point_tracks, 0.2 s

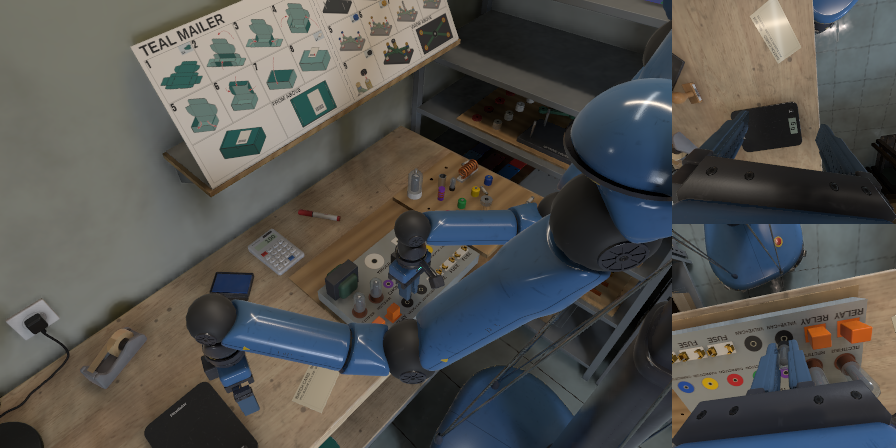R 175 162 1151, 7 68 73, -72 54 -44, 16. L -174 296 884, 7 68 73, 40 65 -65, 94. Base. Camera 1880, -7 -68 -73
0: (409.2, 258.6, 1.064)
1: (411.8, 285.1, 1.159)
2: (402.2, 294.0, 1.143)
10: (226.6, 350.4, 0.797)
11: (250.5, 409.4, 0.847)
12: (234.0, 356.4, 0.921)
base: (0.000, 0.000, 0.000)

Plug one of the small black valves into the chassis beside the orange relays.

0: (409.4, 260.6, 1.070)
1: (410.0, 288.8, 1.162)
2: (404.5, 293.8, 1.153)
10: (226.7, 350.4, 0.797)
11: (250.6, 409.4, 0.847)
12: (234.1, 356.4, 0.921)
